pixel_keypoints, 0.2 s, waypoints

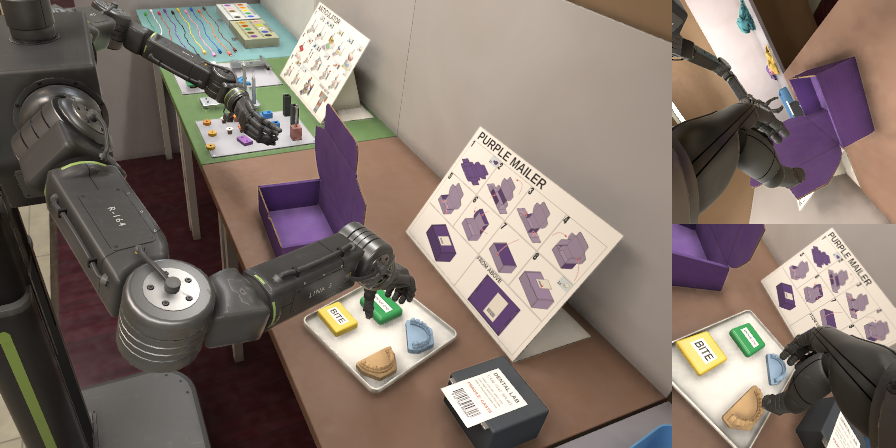R 77 135 955, -6 80 59, 64 -43 64, 50, tips 12 8 104, 18 71 105, 3 71 105, -10 71 103, -23 73 92. L -149 -216 1351, 91 40 13, 14 -58 80, 44, tips 13 -11 105, 18 -67 105, 3 -68 106, -11 -69 102, -23 -69 92. Base. Camera 807, 6 -80 -59

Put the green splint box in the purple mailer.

R554514563529608557563577561t500489500i500510500m500510500r500510500l501506498 L392335501441356503435376498t500500500m500500500r500500500l500500500 B500500500
